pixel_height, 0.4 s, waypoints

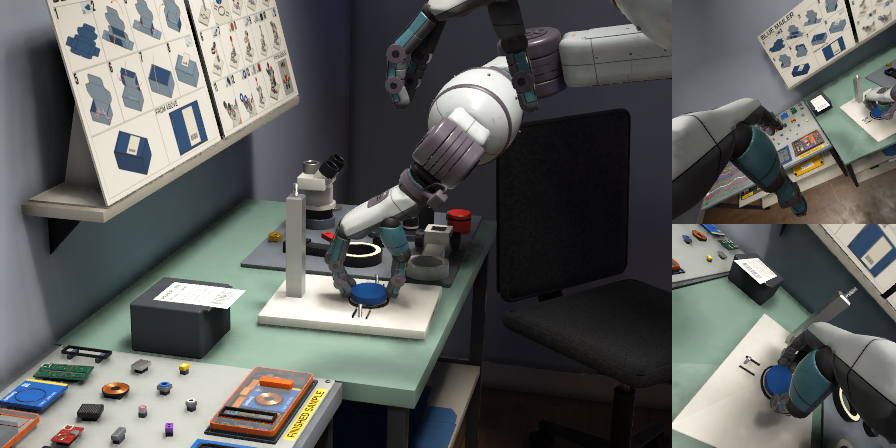R 60 616 1669, 2 99 10, -98 -1 22, 50, tips 21 21 153, 34 92 155, 9 91 154. L 152 235 1269, 0 100 0, 98 0 -22, 119, tips 22 14 152, 30 -130 154, 6 -130 154. Base. Camera 662, 0 30 96, 100 -1 0

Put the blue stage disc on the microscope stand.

R367287041501500500485t501512498i499493499m500495498 L465094426500500500500 B500500500
